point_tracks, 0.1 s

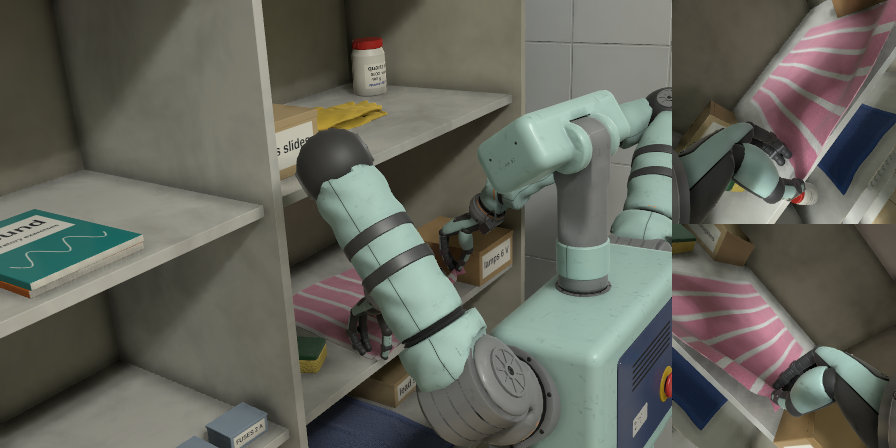R 221 77 1523, 5 92 39, -78 -21 59, 0, tips 12 35 103, 17 47 105, 4 46 104. L 64 205 1354, 13 95 29, 67 13 -73, 28, tips 13 -19 104, 18 -60 105, 3 -60 105. Camera 684, -8 -93 -35
0: (455.9, 204.2, 1.476)
1: (459.9, 266.0, 1.517)
2: (450.5, 263.4, 1.529)
3: (0.012, 0.035, 0.103)
4: (0.017, 0.047, 0.105)
5: (0.004, 0.046, 0.104)
10: (364.9, 280.5, 1.319)
11: (384.4, 352.1, 1.336)
12: (363.5, 345.0, 1.372)
13: (0.013, -0.019, 0.104)
14: (0.018, -0.060, 0.105)
15: (0.003, -0.060, 0.105)

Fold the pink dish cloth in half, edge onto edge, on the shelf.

0: (452.9, 210.1, 1.485)
1: (456.6, 271.5, 1.525)
2: (447.2, 268.9, 1.537)
3: (0.014, 0.043, 0.100)
4: (0.017, 0.040, 0.102)
5: (0.004, 0.045, 0.104)
10: (360.7, 280.5, 1.321)
11: (380.7, 351.8, 1.339)
12: (359.2, 345.0, 1.374)
14: (0.018, -0.061, 0.106)
